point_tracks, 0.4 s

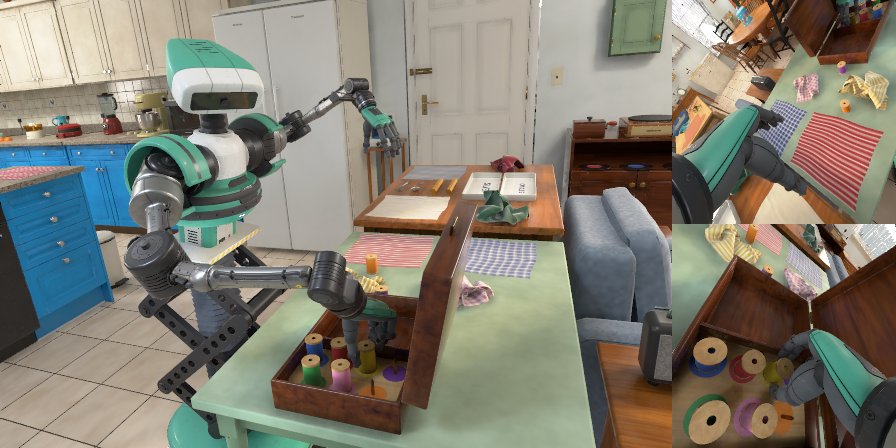R 56 232 852, 8 95 32, 62 -30 72, 44, tips 15 17 125, 24 76 125, 7 76 126, -10 41 63, -21 40 57. L 128 -222 1439, 9 94 32, -56 -22 80, 96, tips 15 12 123, 21 -106 124, 4 -106 125, -13 -107 122, -28 -104 102. Base. Camera 564, -9 -94 -32
0: (361.6, 291.1, 0.815)
1: (355.3, 359.3, 0.829)
2: (375.6, 342.0, 0.876)
3: (0.015, 0.017, 0.125)
4: (0.024, 0.076, 0.125)
5: (0.007, 0.076, 0.126)
6: (-0.010, 0.041, 0.063)
7: (-0.021, 0.040, 0.057)
10: (374.2, 110.7, 1.401)
11: (365.1, 148.9, 1.486)
12: (388.9, 152.4, 1.393)
13: (0.015, 0.012, 0.123)
14: (0.021, -0.106, 0.124)
15: (0.004, -0.106, 0.125)
16: (-0.013, -0.107, 0.122)
17: (-0.028, -0.104, 0.102)
base: (0.000, 0.000, 0.000)

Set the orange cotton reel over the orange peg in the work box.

0: (361.4, 288.3, 0.813)
1: (354.9, 356.9, 0.827)
2: (375.7, 339.3, 0.875)
3: (0.015, 0.016, 0.125)
4: (0.024, 0.078, 0.125)
5: (0.006, 0.078, 0.126)
6: (-0.010, 0.040, 0.066)
7: (-0.021, 0.040, 0.059)
